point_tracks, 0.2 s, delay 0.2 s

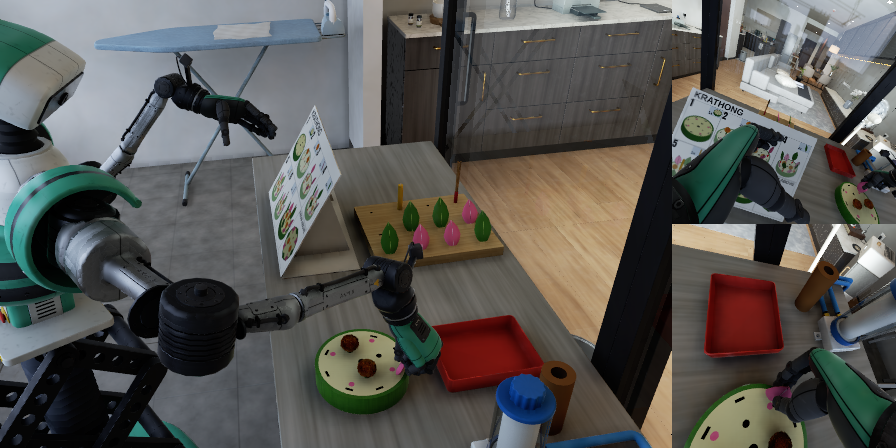R 129 247 1072, -25 63 74, 85 51 -15, 8, tips 14 34 125, 24 55 126, 6 59 125, -10 43 57, -22 41 52. L -194 -201 1326, 50 81 -33, -82 31 -48, 96, tips 15 12 123, 21 -106 124, 4 -106 125, -13 -107 122, -28 -104 102. Base. Camera 867, -3 -84 -54
0: (429.7, 325.6, 0.984)
1: (399.1, 354.6, 1.074)
2: (412.4, 362.9, 1.070)
3: (0.014, 0.034, 0.125)
4: (0.024, 0.055, 0.126)
5: (0.006, 0.059, 0.125)
6: (-0.010, 0.043, 0.057)
7: (-0.022, 0.041, 0.052)
10: (225.5, 94.6, 1.365)
11: (225.2, 140.0, 1.298)
12: (271.1, 127.8, 1.354)
13: (0.015, 0.012, 0.123)
14: (0.021, -0.106, 0.124)
15: (0.004, -0.106, 0.125)
16: (-0.013, -0.107, 0.122)
17: (-0.028, -0.104, 0.102)
base: (0.000, 0.000, 0.000)

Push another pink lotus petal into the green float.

0: (442.1, 309.1, 0.956)
1: (401.2, 338.0, 1.045)
2: (429.9, 354.5, 1.038)
3: (0.014, 0.020, 0.124)
4: (0.024, 0.072, 0.126)
5: (0.006, 0.073, 0.125)
6: (-0.010, 0.041, 0.061)
7: (-0.021, 0.039, 0.057)
10: (225.4, 94.7, 1.365)
11: (225.3, 140.1, 1.298)
12: (271.1, 127.8, 1.354)
